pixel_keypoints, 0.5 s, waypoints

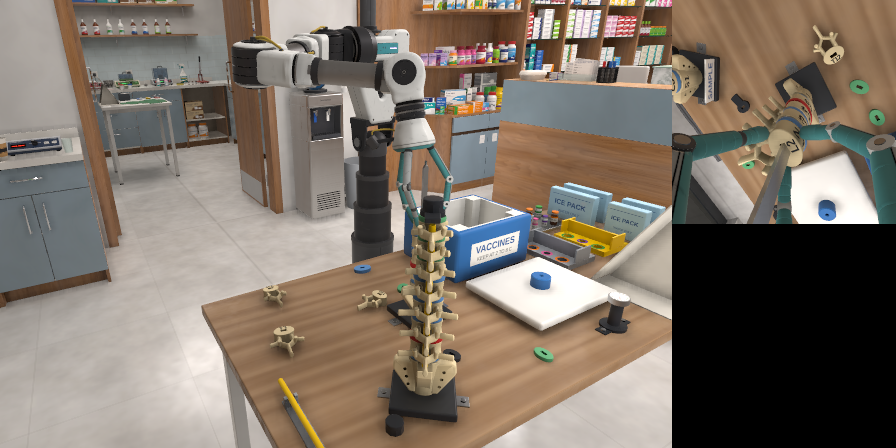R 179 -10 940, 15 98 16, 51 -21 83, 37, tips 0 -24 199, 22 12 200, -22 13 200. Base. Camera 566, -3 -93 -36

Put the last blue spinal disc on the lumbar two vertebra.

R557383557552471556574460561t500488500i510506500m491505499 B500500500
